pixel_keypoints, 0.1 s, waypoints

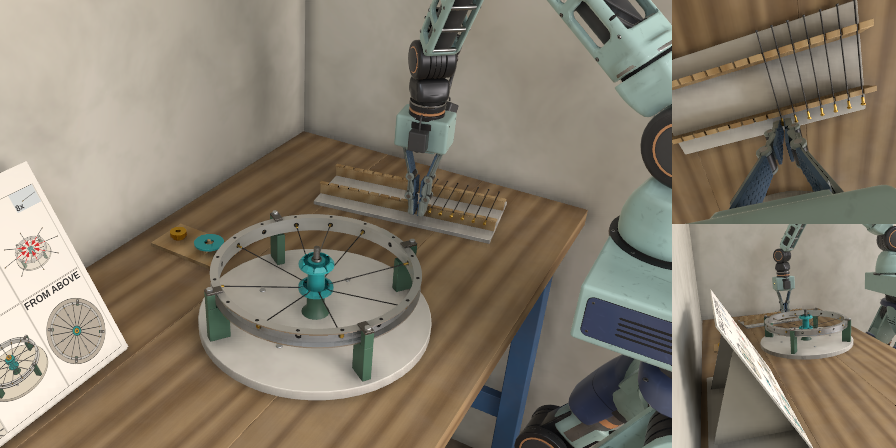R 153 -38 1451, -3 86 51, 93 22 -31, 5. Base. Camera 752, 3 -86 -51

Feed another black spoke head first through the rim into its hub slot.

R587380499576464498586468500 B500500500
